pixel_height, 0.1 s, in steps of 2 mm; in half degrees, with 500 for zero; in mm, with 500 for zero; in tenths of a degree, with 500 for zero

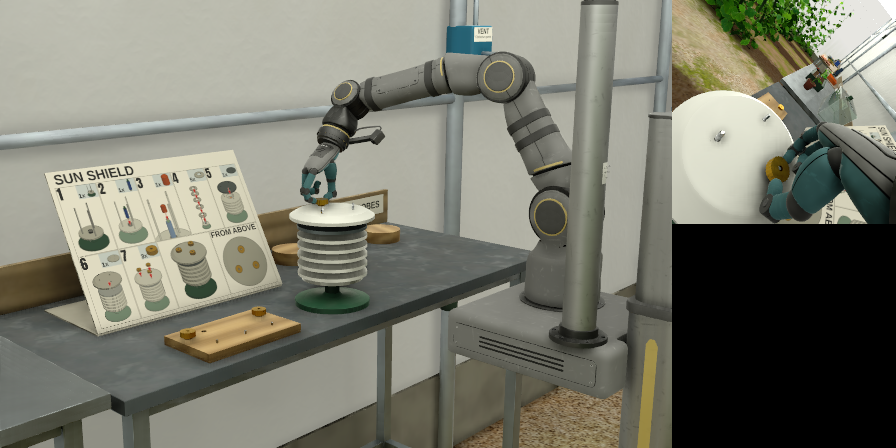R -32 328 1627, 0 100 0, -68 0 -73, 13, tips 14 21 91, 15 56 92, 5 37 62. Base. Camera 1355, 0 22 98, 100 0 0

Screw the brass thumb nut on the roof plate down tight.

R318203513500464500498t499500499i500496500m500500500 B500500500
